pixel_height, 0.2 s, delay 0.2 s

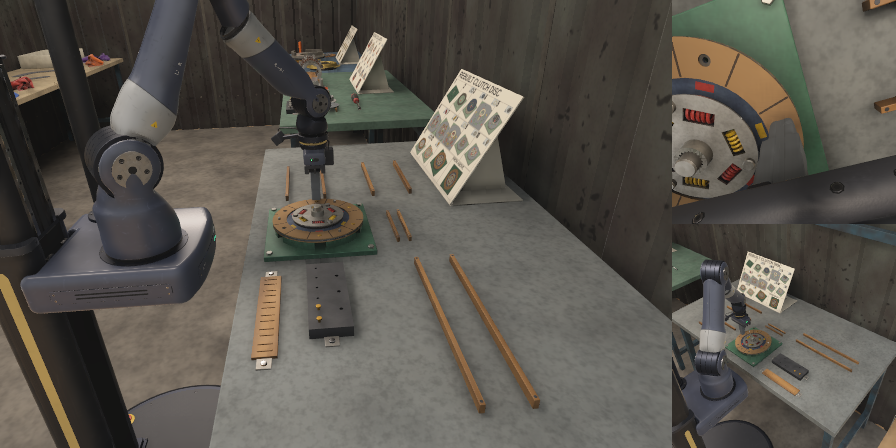R -62 441 1020, 0 100 0, -7 0 100, 0. Base. Camera 498, -1 46 89, 100 3 0

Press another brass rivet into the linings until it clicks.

R315196051500500500501 B500500500
